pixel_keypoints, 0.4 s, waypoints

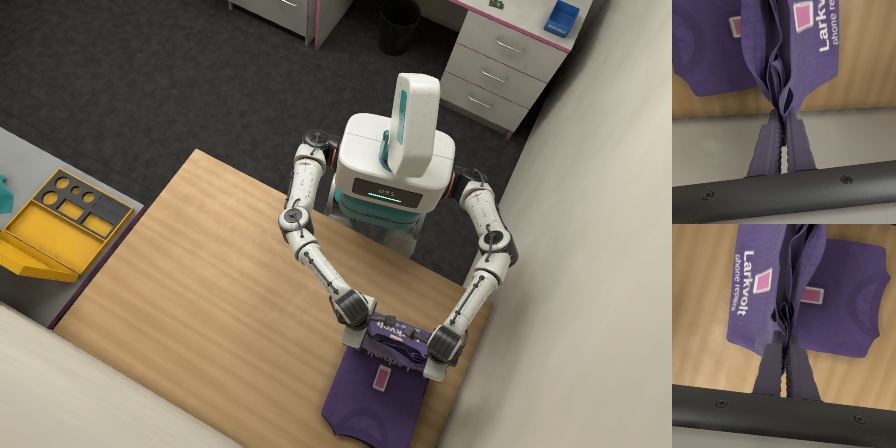R 83 310 1408, 18 46 87, -36 85 -38, 6. L 269 381 1384, 10 43 90, 36 -85 37, 7. Base. Camera 2456, 8 -41 -91

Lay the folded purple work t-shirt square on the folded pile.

R508699556513723541510733541 L582745557578766542576776541 B500500500
